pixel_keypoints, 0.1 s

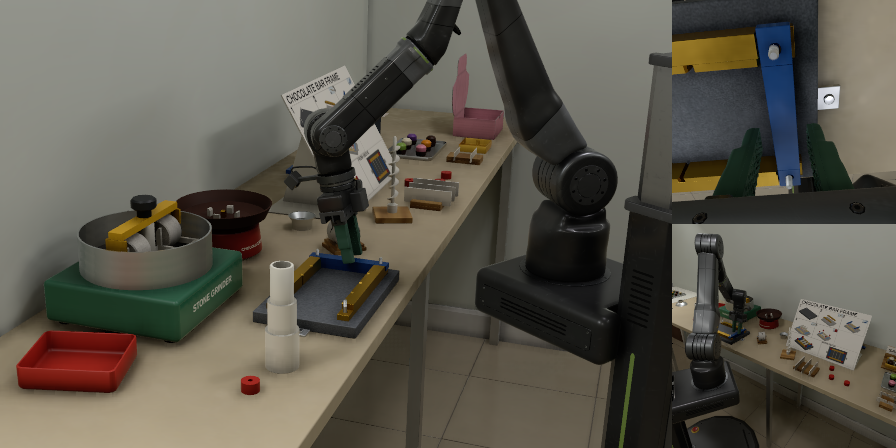R 28 51 1661, 20 95 24, 33 -30 90, 34. Base. Camera 639, 1 -95 -32

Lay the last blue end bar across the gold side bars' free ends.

R497416493504520490517505493 B500500500
